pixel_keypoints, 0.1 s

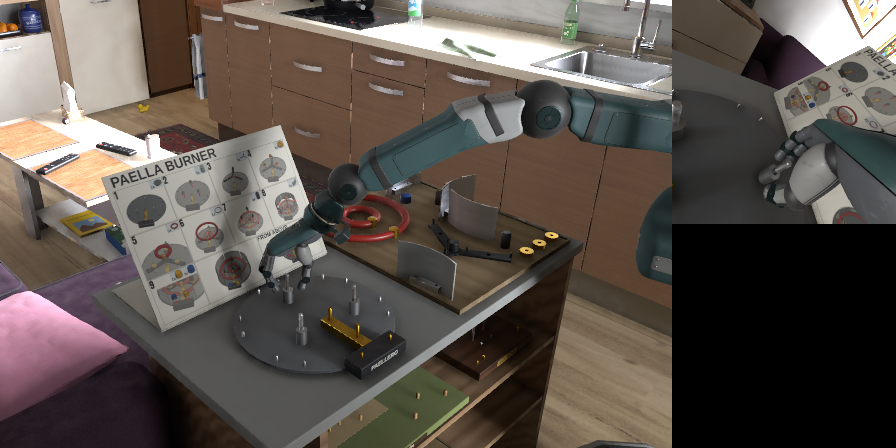R -92 116 1293, 0 89 46, -100 -2 3, 33, tips 15 23 124, 24 71 125, 7 71 125. Base. Camera 751, 1 -89 -46

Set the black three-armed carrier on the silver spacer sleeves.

R450475484467559484437558484t500500500i500500500m500500500 B500500500
